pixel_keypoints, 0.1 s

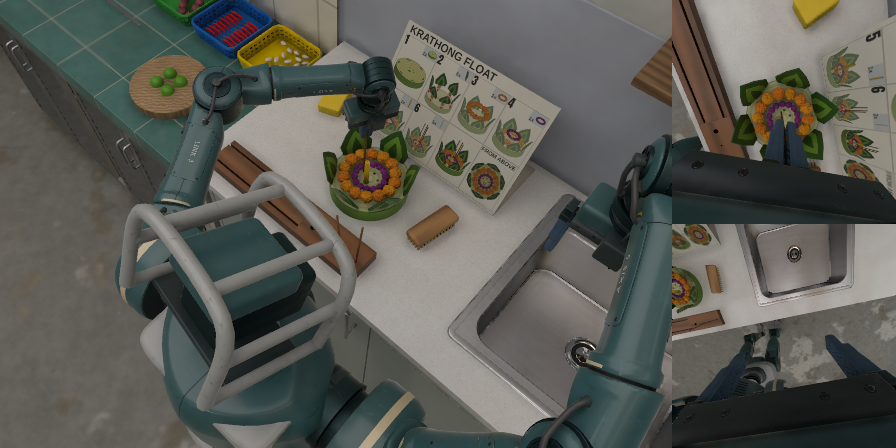R 329 57 724, 0 51 86, 75 57 -34, 110. L 67 -209 1280, -6 34 94, 94 -29 17, 4. Base. Camera 2109, 0 -51 -86

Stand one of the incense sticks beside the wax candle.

R799492500 L536316503533358502526361503 B500500500
